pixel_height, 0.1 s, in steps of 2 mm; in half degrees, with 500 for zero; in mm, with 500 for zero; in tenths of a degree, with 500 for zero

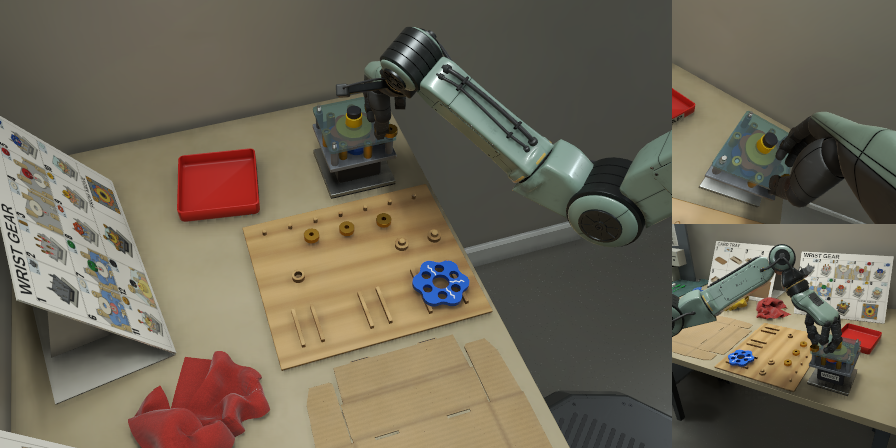R 63 823 908, 0 100 0, -10 0 100, 26, tips 22 36 148, 31 81 150, 8 82 150, -13 48 79. Base. Camera 1786, -1 77 63, 100 2 0

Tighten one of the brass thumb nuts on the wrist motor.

R387125481500500500506t497494501m500500500r500500500 B500500500
